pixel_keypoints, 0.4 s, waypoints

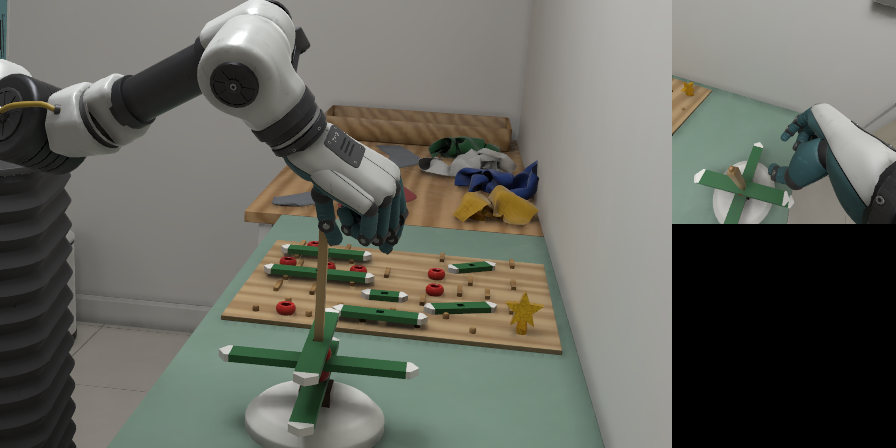R 25 14 958, 1 77 64, 97 14 -19, 23, tips 15 20 124, 15 73 126, 7 43 75, -10 40 66, -22 39 59. Base. Camera 513, 5 -96 -27

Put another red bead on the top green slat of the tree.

R561323551544465544579472542t500500500i500500500m500500500r500500500 B500500500
